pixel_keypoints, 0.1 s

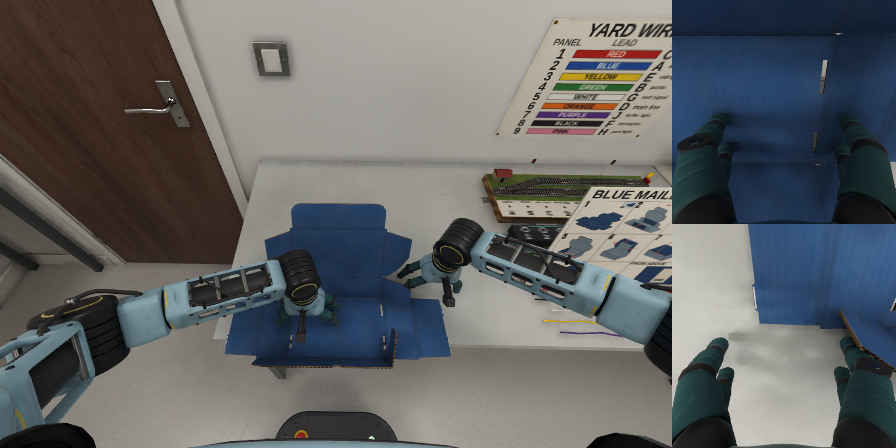R 229 144 729, 1 50 86, -100 0 1, 112, tips 19 -66 131, 19 66 131, -19 66 131, -19 -66 131. L -65 213 700, 0 57 82, -100 -1 1, 112, tips 18 66 131, 19 -66 131, -19 -66 131, -19 66 131. Base. Head 1 53. Camera 1503, 0 -60 -80

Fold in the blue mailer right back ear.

R599589447611611458556611457t500500500i500500500m500500500r500501500 L467606506446633506497635505t500496502i500503502m500501500r500498501 B500500500
